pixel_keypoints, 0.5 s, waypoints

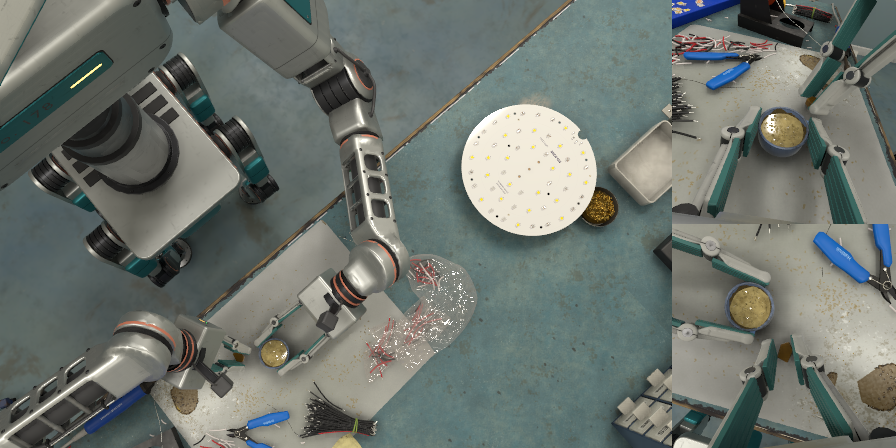R -175 237 980, 33 27 90, -38 91 -14, 18. L -107 229 990, -68 64 37, -65 -75 11, 53. Camera 1039, 0 -15 -99

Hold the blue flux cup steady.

R401683467438683469429705471 L484631500428667500452710500
